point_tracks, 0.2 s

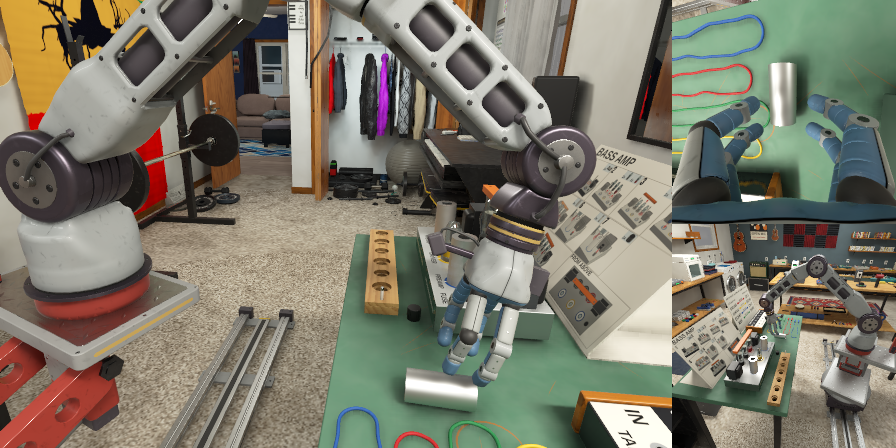R 159 163 497, -30 93 21, 18 -17 97, 53, tips 18 -34 147, 18 35 147, -18 35 147, -18 -34 147. Camera 391, 1 -94 -34
0: (498.6, 266.0, 0.472)
1: (465.9, 368.0, 0.462)
2: (458.0, 339.8, 0.533)
3: (0.018, -0.034, 0.147)
4: (0.018, 0.035, 0.147)
5: (-0.018, 0.035, 0.147)
6: (-0.018, -0.034, 0.147)

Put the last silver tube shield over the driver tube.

0: (496.8, 275.6, 0.473)
1: (464.4, 377.6, 0.463)
2: (457.0, 348.4, 0.534)
5: (-0.018, 0.034, 0.147)
